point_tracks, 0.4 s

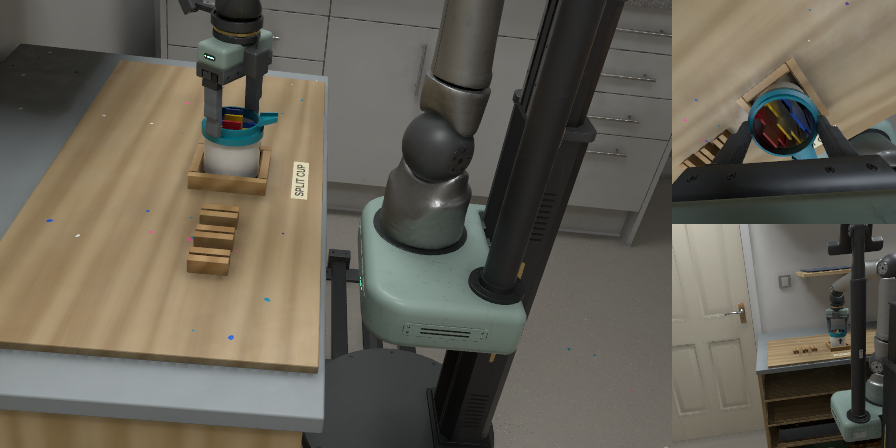R -148 -153 1036, -12 82 55, 51 -43 74, 78. Camera 569, 12 -82 -55
0: (235.6, 36.0, 0.970)
1: (210.7, 127.8, 1.000)
2: (252.6, 106.2, 1.073)

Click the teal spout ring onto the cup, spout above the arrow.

0: (235.4, 37.7, 0.971)
1: (212.8, 128.2, 1.005)
2: (250.5, 108.7, 1.070)
